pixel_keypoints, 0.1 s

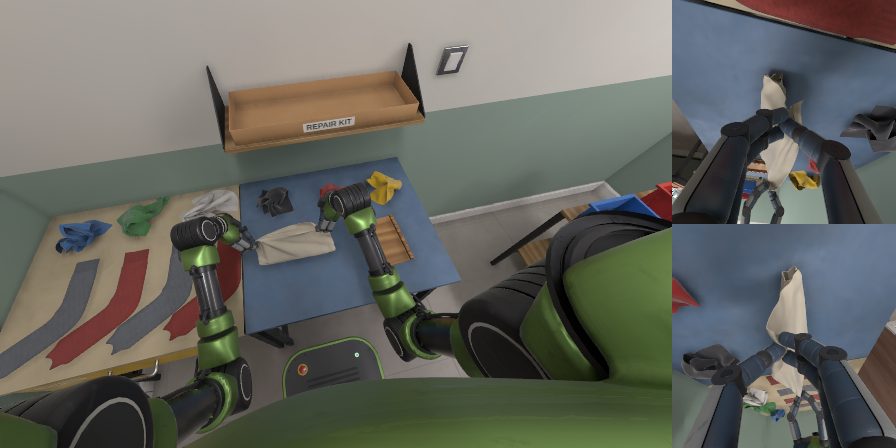R -50 7 810, -36 56 74, 11 82 -56, 0, tips 0 -8 145, 12 3 147, -12 4 147. L -275 62 796, 36 41 84, -33 -78 53, 0, tips 0 4 146, 12 -3 148, -12 -6 147. Base. Camera 1604, 0 -53 -85

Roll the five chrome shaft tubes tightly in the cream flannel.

R495466512484496512484503513t500522488i500482490m500483491 L391502509416521508417528509t500477486i500519490m500518491 B500500500
